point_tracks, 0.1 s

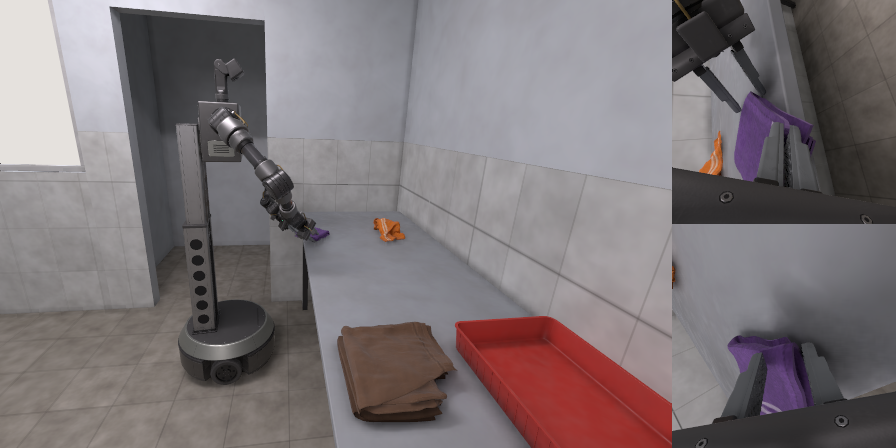R -116 72 1767, 42 47 78, -43 86 -29, 36. L -225 43 1834, 70 63 -34, -41 74 53, 4. Base. Camera 638, 4 -95 -30
0: (303.2, 225.9, 1.674)
1: (316.2, 231.7, 1.776)
2: (311.7, 240.4, 1.759)
10: (282.5, 217.5, 1.875)
11: (295.1, 232.0, 1.840)
12: (296.5, 229.0, 1.828)
base: (0.000, 0.000, 0.000)

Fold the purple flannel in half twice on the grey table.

0: (303.3, 225.8, 1.674)
1: (315.9, 232.2, 1.774)
2: (312.1, 239.6, 1.760)
10: (282.5, 217.5, 1.875)
11: (295.1, 232.1, 1.841)
12: (296.6, 228.9, 1.827)
